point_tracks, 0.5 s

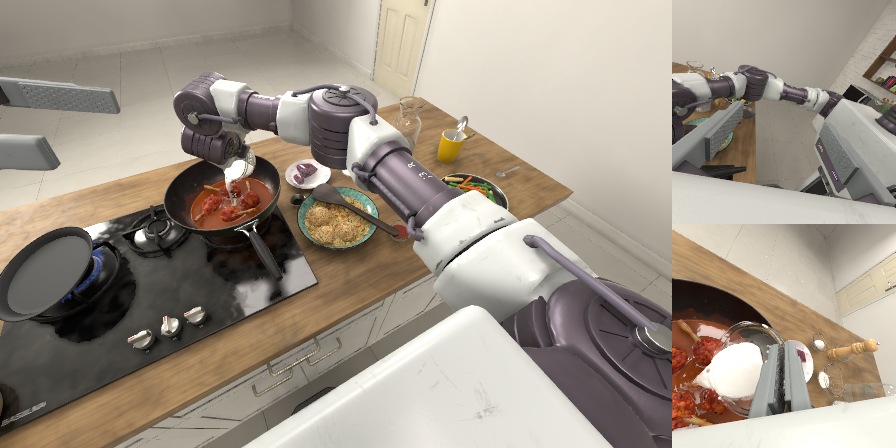R -258 -218 685, -10 -29 95, 50 -84 -20, 5. L -224 -86 214, 96 -3 27, 22 66 -72, 104. Camera 1492, 0 -63 -78
0: (225.9, 141.7, 0.571)
1: (237.6, 146.8, 0.688)
2: (241.6, 138.3, 0.683)
10: (-138.0, 108.2, 0.182)
11: (21.0, 155.0, 0.169)
12: (102.0, 98.2, 0.258)

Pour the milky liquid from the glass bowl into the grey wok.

0: (215.5, 150.8, 0.560)
1: (230.7, 144.8, 0.670)
2: (232.2, 137.4, 0.662)
10: (-138.7, 108.1, 0.181)
11: (20.9, 155.1, 0.169)
12: (101.8, 98.2, 0.258)
